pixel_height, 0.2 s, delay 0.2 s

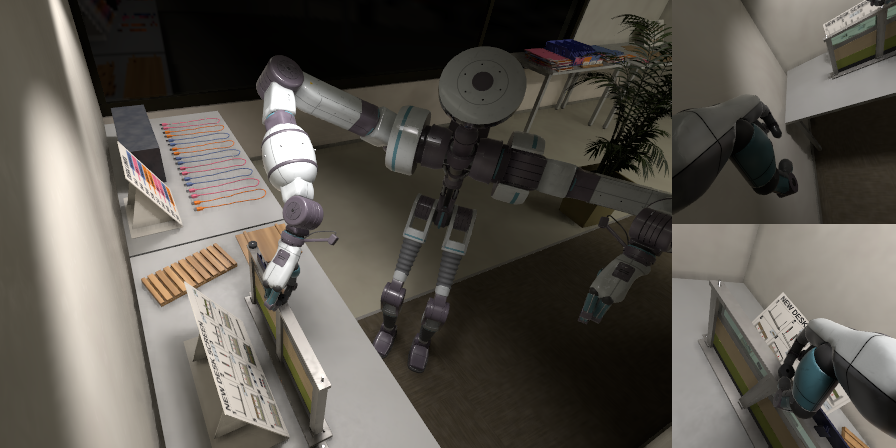R -79 872 732, -1 100 -1, -54 -1 -84, 10, tips 24 36 133, 26 78 135, 9 55 79. L 693 762 654, -1 100 0, 67 1 74, 27, tips 24 -25 133, 25 -90 135, 9 -54 93. Base. Camera 1150, 5 63 78, 100 -8 0

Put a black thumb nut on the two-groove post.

R280301276500500500490t500505498i501495498m500500500 L586312388500500500499t500500501i500500500m500500500 B500500500
